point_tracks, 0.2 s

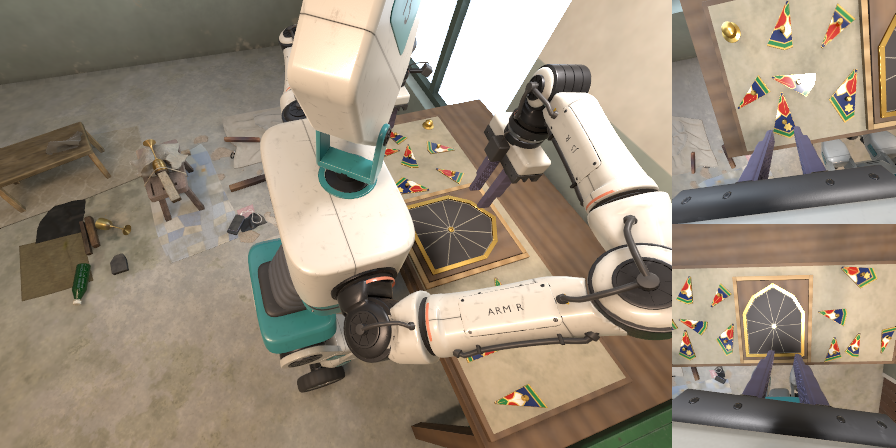R 315 -65 671, -3 52 85, 14 85 -51, 36. L 151 -298 973, -3 52 85, 26 83 -50, 36. Base. Camera 795, 3 -52 -85
0: (507.9, 154.0, 0.569)
1: (475.0, 183.0, 0.686)
2: (484.8, 203.6, 0.657)
10: (389.8, 95.3, 0.871)
11: (385.9, 134.7, 0.959)
12: (379.8, 122.6, 0.987)
base: (0.000, 0.000, 0.000)

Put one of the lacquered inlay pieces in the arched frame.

0: (528.9, 178.1, 0.579)
1: (494.1, 203.3, 0.696)
2: (502.4, 223.9, 0.667)
10: (389.3, 97.5, 0.877)
11: (385.5, 136.4, 0.965)
12: (379.5, 124.3, 0.993)
